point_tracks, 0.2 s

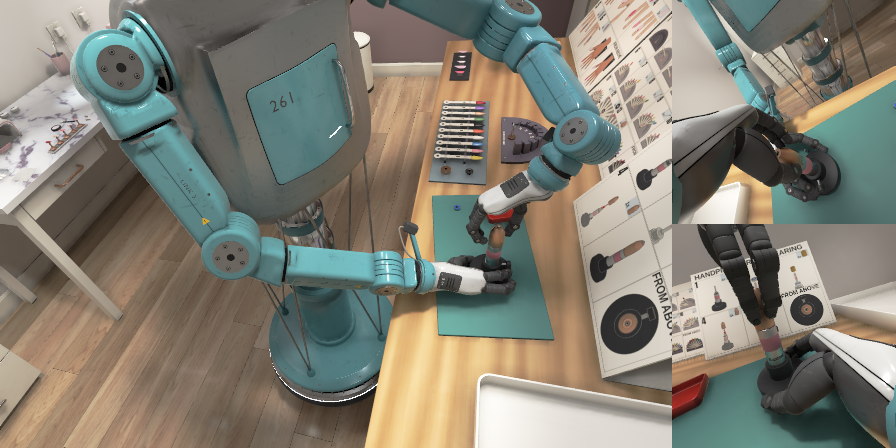R 301 87 836, 68 -14 72, 71 34 -61, 68, tips 17 13 125, 22 91 127, 5 100 125. L 292 16 761, 14 69 71, 99 -17 -3, 32, tips 15 -24 124, 24 -70 125, 6 -70 125. Base. Camera 719, -14 -69 -71
0: (455.7, 280.1, 0.750)
1: (464.4, 257.6, 0.863)
2: (504.8, 275.2, 0.809)
3: (0.017, 0.013, 0.125)
4: (0.022, 0.091, 0.127)
5: (0.005, 0.100, 0.125)
10: (503.4, 181.7, 0.676)
11: (508.0, 229.2, 0.760)
12: (479.9, 234.0, 0.761)
13: (0.015, -0.024, 0.124)
14: (0.024, -0.070, 0.125)
15: (0.006, -0.070, 0.125)
base: (0.000, 0.000, 0.000)

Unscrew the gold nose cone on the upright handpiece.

0: (456.2, 280.6, 0.750)
1: (467.7, 259.3, 0.858)
2: (501.1, 274.2, 0.814)
3: (0.021, 0.044, 0.118)
4: (0.016, 0.081, 0.128)
5: (0.009, 0.080, 0.125)
10: (503.3, 182.4, 0.675)
11: (509.2, 234.7, 0.750)
12: (479.4, 229.3, 0.769)
14: (0.024, -0.071, 0.126)
15: (0.006, -0.071, 0.125)
